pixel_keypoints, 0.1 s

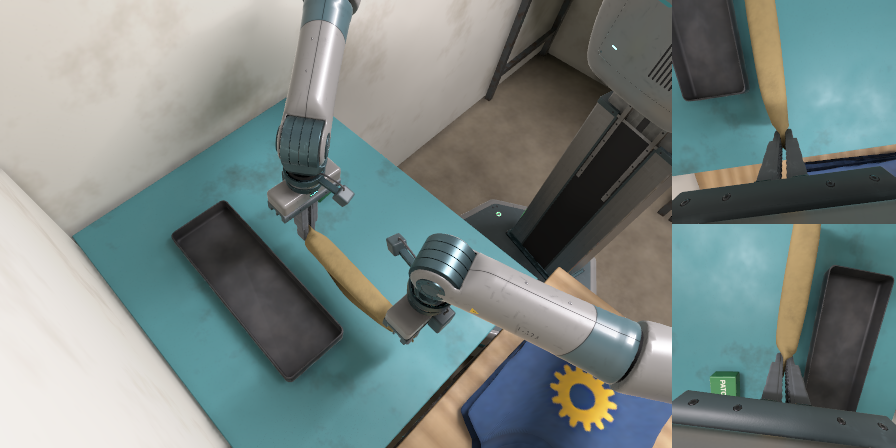R -59 13 931, -4 53 85, -74 55 -38, 6. L 129 193 829, -4 53 85, 75 -55 37, 7. Base. Camera 899, 1 -51 -86

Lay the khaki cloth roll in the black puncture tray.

R450446505448503496441510495 L562611506548655495539665494 B500500500
